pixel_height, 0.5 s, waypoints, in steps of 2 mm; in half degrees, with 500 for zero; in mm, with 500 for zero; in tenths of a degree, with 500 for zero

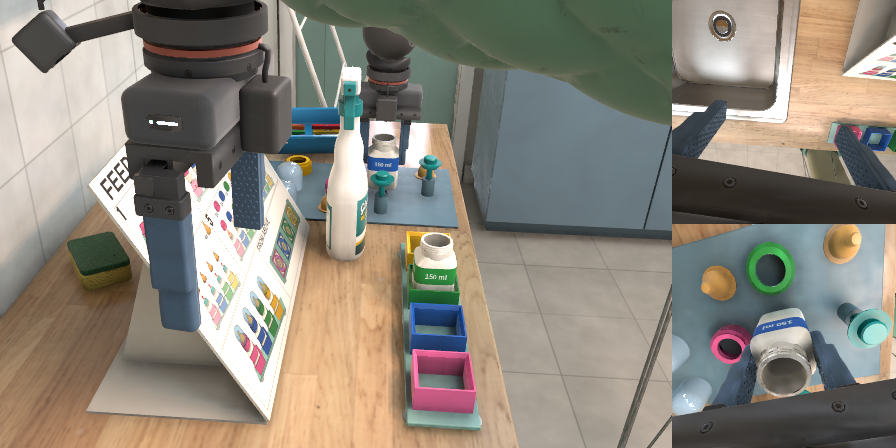R 90 448 1072, 0 100 0, 100 0 -7, 51. L -69 223 369, 0 100 0, 20 0 98, 110. Base. Camera 1430, 1 48 88, 100 -2 0

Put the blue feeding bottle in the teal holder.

R413107540500479500490 L218253604500500500500 B500500500
